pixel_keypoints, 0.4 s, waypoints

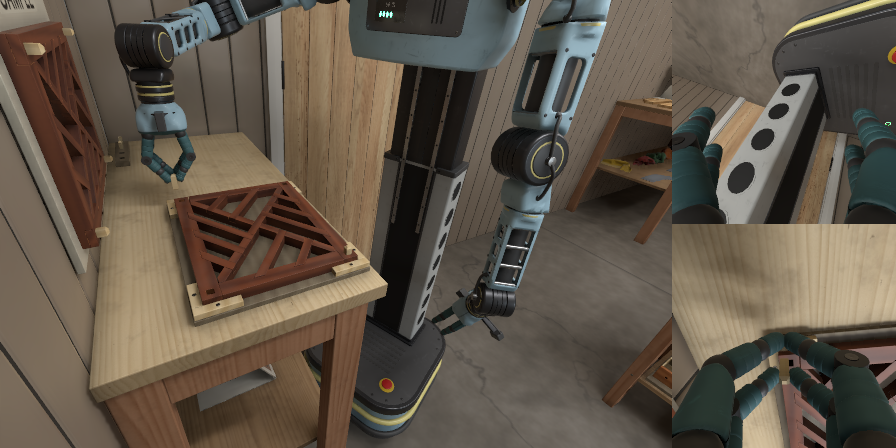R -326 -104 657, -3 88 48, 91 -17 37, 0, tips 19 -6 130, 19 7 130, -19 11 132, -19 -11 132. L 336 242 904, 1 37 93, -83 52 -20, 112, tips 19 66 131, 19 -66 131, -19 -66 131, -19 66 131. Base. Camera 1220, 6 -85 -52

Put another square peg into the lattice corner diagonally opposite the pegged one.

R328338488336432488347430490t500502499i500497499m500492497r500507497 L637621500t500500500r500500500 B500500500
